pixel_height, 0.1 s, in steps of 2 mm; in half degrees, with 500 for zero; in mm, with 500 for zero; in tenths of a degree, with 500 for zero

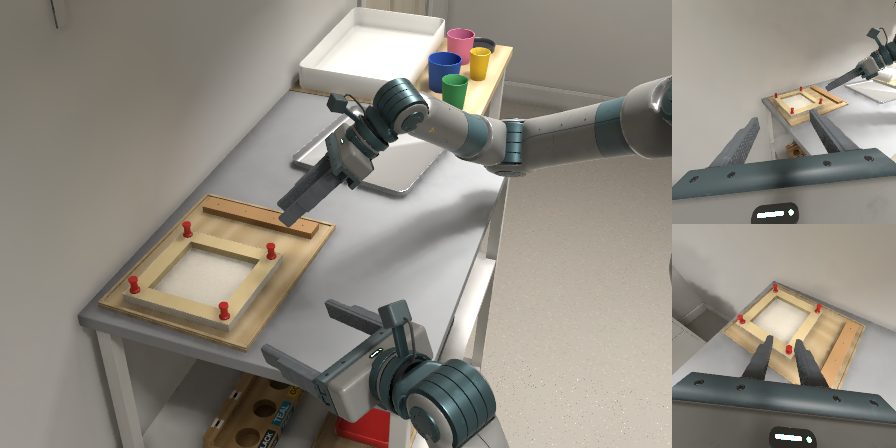R -82 777 1128, -72 68 -15, -11 10 99, 40. L -40 701 749, -60 31 74, 74 -13 66, 93. Base. Camera 1726, 0 58 81, 100 0 0

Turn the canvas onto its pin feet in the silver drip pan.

R306188500485510495500 L277319500493490495492 B500500500
